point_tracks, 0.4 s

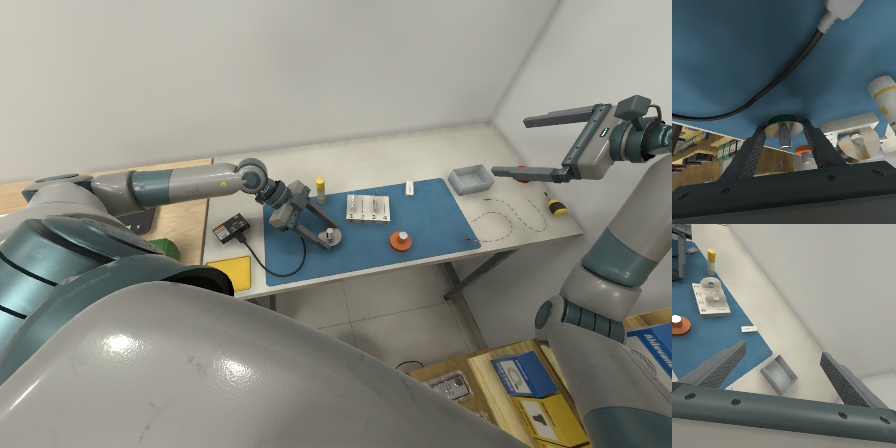R 407 -176 561, -41 -23 88, 57 -82 5, 128. L -20 32 697, 68 56 48, 29 -80 52, 64. Camera 622, 0 -54 -84
0: (582.7, 142.5, 0.455)
1: (496.8, 172.1, 0.557)
2: (531.3, 119.7, 0.565)
10: (295.9, 209.4, 0.639)
11: (332.4, 222.2, 0.718)
12: (323.2, 246.9, 0.675)

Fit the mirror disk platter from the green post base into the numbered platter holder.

0: (582.7, 142.6, 0.455)
1: (496.8, 172.1, 0.557)
2: (531.3, 119.8, 0.565)
10: (294.2, 201.5, 0.611)
11: (331.9, 217.0, 0.688)
12: (323.2, 239.6, 0.650)
